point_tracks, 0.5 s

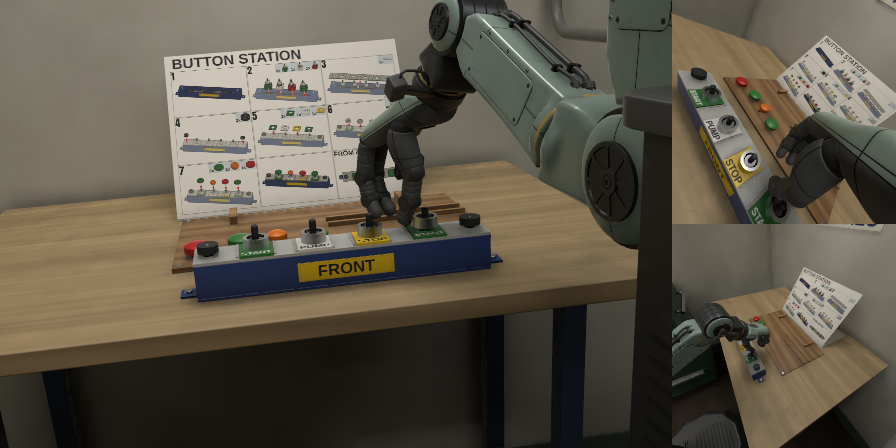R 78 -20 954, 7 95 29, -55 -21 81, 31, tips 23 35 148, 31 85 150, 8 85 150, -14 48 80. Base. Camera 331, -7 -95 -29
0: (390.2, 116.4, 0.919)
1: (406.8, 211.5, 0.933)
2: (382.7, 204.1, 0.974)
3: (0.023, 0.035, 0.148)
4: (0.031, 0.085, 0.150)
5: (0.008, 0.085, 0.150)
6: (-0.014, 0.048, 0.080)
base: (0.000, 0.000, 0.000)

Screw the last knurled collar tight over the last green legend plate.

0: (410.7, 114.3, 0.922)
1: (428.4, 209.6, 0.934)
2: (400.6, 201.4, 0.980)
3: (0.018, 0.028, 0.148)
5: (0.008, 0.086, 0.150)
6: (-0.014, 0.048, 0.079)
